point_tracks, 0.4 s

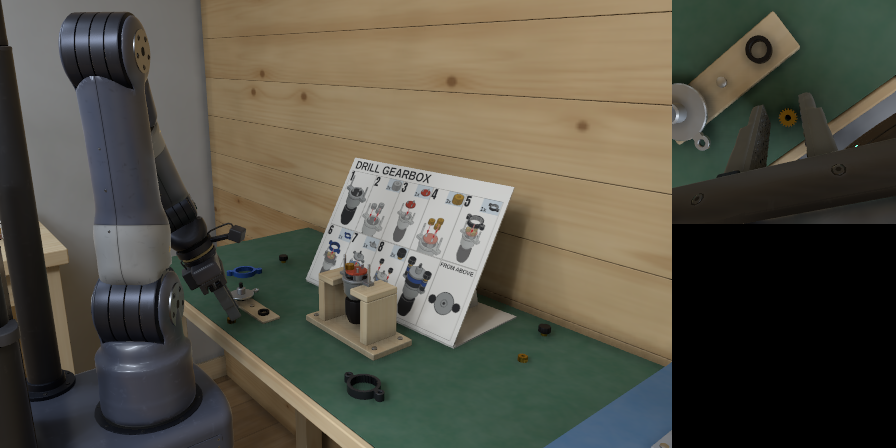R -198 163 1117, 41 84 36, 26 27 -93, 28. Base. Camera 492, -1 -96 -28
0: (200.5, 256.8, 1.074)
1: (230.3, 303.2, 1.139)
2: (232.7, 313.3, 1.095)
base: (0.000, 0.000, 0.000)

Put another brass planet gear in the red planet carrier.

0: (200.9, 262.1, 1.076)
1: (230.6, 308.0, 1.142)
2: (233.1, 318.4, 1.097)
